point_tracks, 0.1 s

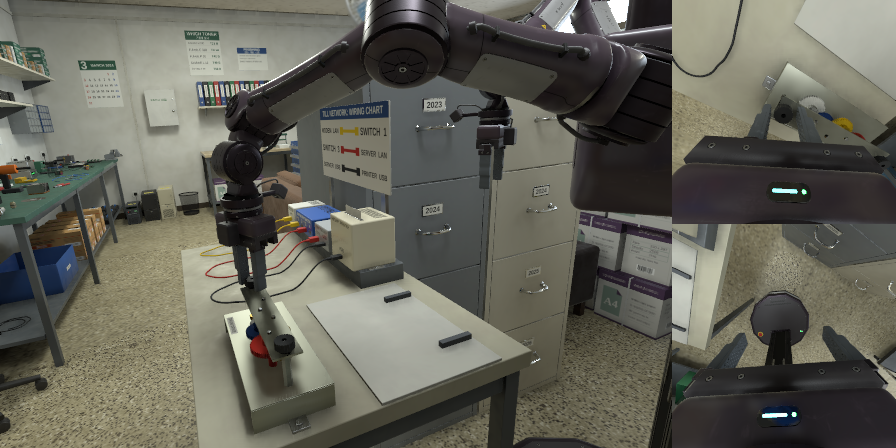R 357 -104 866, 6 96 27, 57 -26 78, 110. L -149 99 665, 5 96 27, 75 14 -65, 36. Base. Camera 372, -5 -96 -27
0: (493.4, 123.9, 0.833)
1: (483.0, 182.7, 0.815)
2: (497.1, 173.5, 0.916)
10: (242.8, 213.3, 0.633)
11: (260.8, 282.9, 0.647)
12: (241.5, 275.4, 0.684)
base: (0.000, 0.000, 0.000)

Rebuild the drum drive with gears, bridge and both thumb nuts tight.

0: (493.7, 124.0, 0.833)
1: (483.2, 182.7, 0.815)
2: (497.2, 173.5, 0.916)
10: (243.1, 212.9, 0.633)
11: (266.1, 279.2, 0.660)
12: (236.6, 278.0, 0.672)
